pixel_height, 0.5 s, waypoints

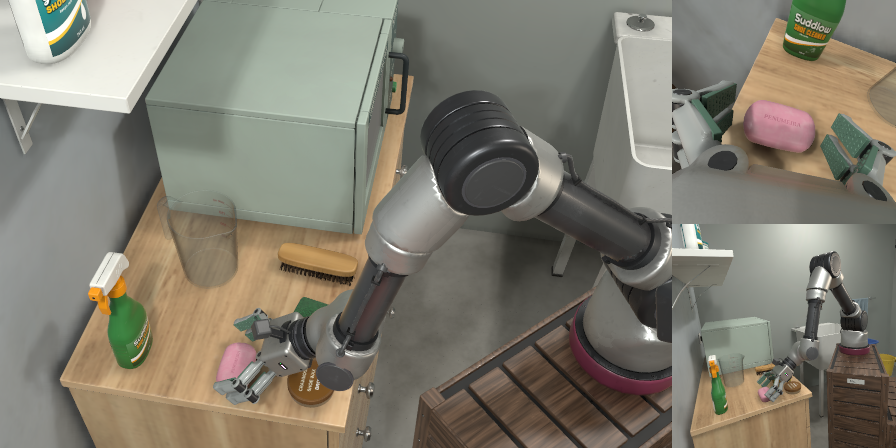R -167 1062 713, -79 60 13, 17 0 99, 112. Camera 1092, 0 72 69, 100 0 0

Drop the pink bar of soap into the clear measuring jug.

R233361029500500500460
